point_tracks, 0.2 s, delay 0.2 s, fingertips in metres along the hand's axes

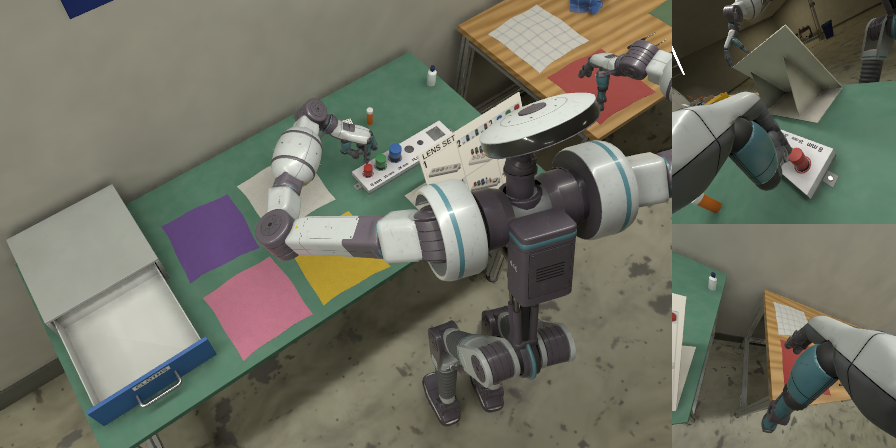R 811 -427 1954, 5 53 84, -14 -83 54, 119, tips 21 -14 152, 30 130 154, 6 130 155. L 99 -221 2080, 32 57 75, -95 16 27, 0, tips 29 -55 100, 26 -58 153, 8 -55 93. Base. Camera 1742, -5 -53 -85
0: (603.7, 59.2, 1.853)
1: (599.8, 104.0, 1.917)
2: (583.9, 72.5, 1.991)
3 thumb: (0.021, -0.014, 0.152)
4 index: (0.030, 0.130, 0.154)
5 middle: (0.006, 0.130, 0.155)
10: (354.0, 133.0, 1.989)
11: (361.6, 158.0, 2.083)
12: (367.3, 156.8, 2.077)
13 thumb: (0.029, -0.055, 0.100)
14 index: (0.026, -0.058, 0.153)
15 middle: (0.008, -0.055, 0.093)
base: (0.000, 0.000, 0.000)

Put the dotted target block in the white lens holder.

0: (603.7, 59.3, 1.853)
1: (599.7, 104.1, 1.917)
2: (583.9, 72.6, 1.991)
10: (352.6, 122.8, 1.987)
11: (357.5, 147.8, 2.084)
12: (363.3, 146.5, 2.081)
13 thumb: (0.030, -0.055, 0.100)
14 index: (0.026, -0.059, 0.154)
15 middle: (0.008, -0.054, 0.093)
